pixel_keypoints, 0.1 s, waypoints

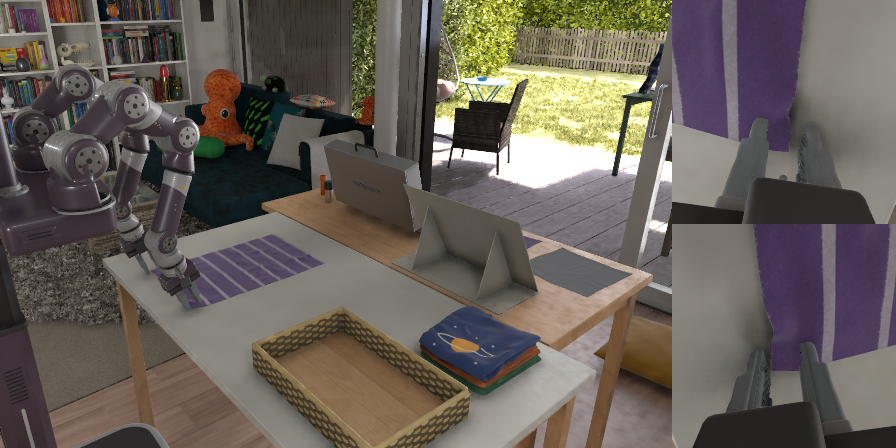R -404 218 1534, 20 79 59, 69 -54 48, 26. L -583 136 1733, 27 83 49, -79 48 -38, 26. Base. Camera 1602, 0 -93 -38

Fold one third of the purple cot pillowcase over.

R338564500341625490358611496 L298516496302570491319560495 B500500500
